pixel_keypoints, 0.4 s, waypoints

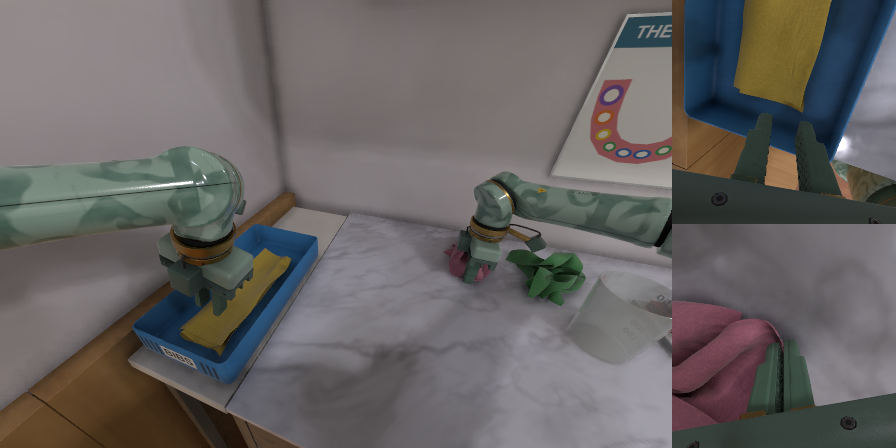R 311 123 578, 0 84 54, -35 50 -79, 3. L -194 121 384, -25 77 59, 90 40 -14, 22. Base. Head -25 32. Camera 424, 0 -85 -53

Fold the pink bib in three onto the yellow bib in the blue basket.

R652496467634559467635566476 L374528490396617501371599505 B500500500
